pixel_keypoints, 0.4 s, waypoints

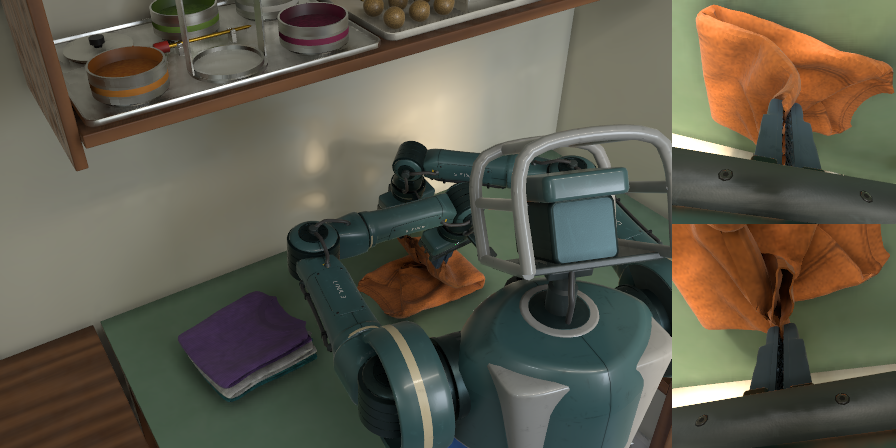R 143 15 1601, -1 66 75, -86 38 -34, 3. L 211 74 1518, -9 53 84, -86 38 -33, 5. Base. Camera 1075, -4 -80 -59

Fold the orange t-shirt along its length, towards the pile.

R562462499563516499556520501 L606518499589567500602557500 B500500500
